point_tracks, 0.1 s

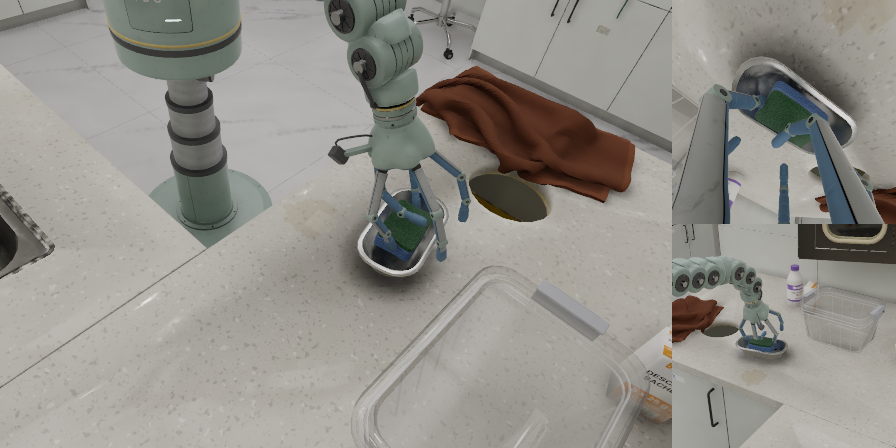R 125 5 754, 22 77 60, 74 -54 41, 107, tips 0 -49 192, -18 6 170, 30 41 192, -47 64 192, -75 -24 192. Camera 1429, 9 -66 -75
0: (402.2, 163.9, 0.682)
1: (385.2, 248.3, 0.728)
2: (437.4, 206.0, 0.780)
3: (0.000, -0.049, 0.192)
4: (-0.018, 0.006, 0.170)
5: (0.030, 0.041, 0.192)
6: (-0.047, 0.064, 0.192)
7: (-0.075, -0.024, 0.192)

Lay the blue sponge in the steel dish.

0: (399.3, 173.7, 0.696)
1: (386.1, 253.4, 0.744)
2: (431.5, 216.5, 0.791)
3: (0.000, -0.046, 0.192)
5: (0.027, 0.037, 0.192)
6: (-0.046, 0.064, 0.192)
7: (-0.076, -0.025, 0.192)
